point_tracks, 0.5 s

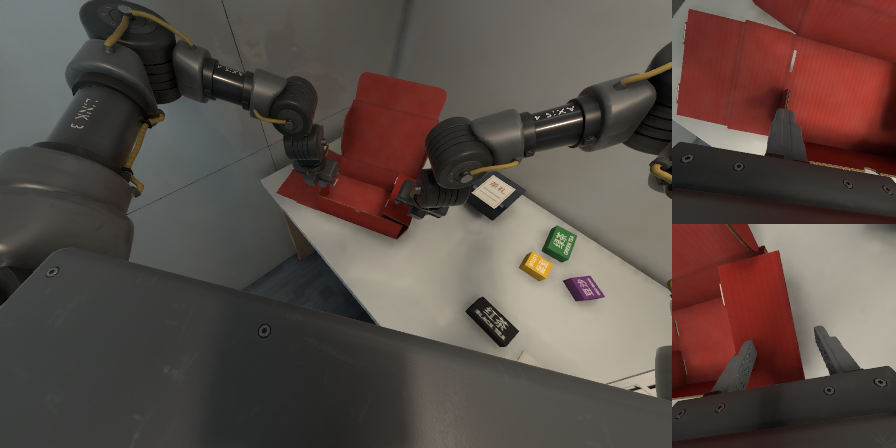R 209 -50 614, 9 8 99, 91 40 -11, 70. L -38 -126 680, 14 23 96, 92 34 -21, 0. Base. Camera 608, 0 -51 -86
0: (424.7, 196.0, 0.495)
1: (395.6, 198.2, 0.619)
2: (426.9, 211.1, 0.609)
10: (313.2, 161.9, 0.565)
11: (325.3, 182.4, 0.678)
12: (319.4, 180.5, 0.683)
base: (0.000, 0.000, 0.000)

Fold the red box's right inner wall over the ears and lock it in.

0: (411.9, 196.0, 0.525)
1: (389.0, 199.0, 0.648)
2: (412.6, 209.3, 0.641)
10: (312.5, 164.1, 0.573)
11: (324.2, 184.4, 0.686)
12: (318.3, 182.4, 0.690)
base: (0.000, 0.000, 0.001)
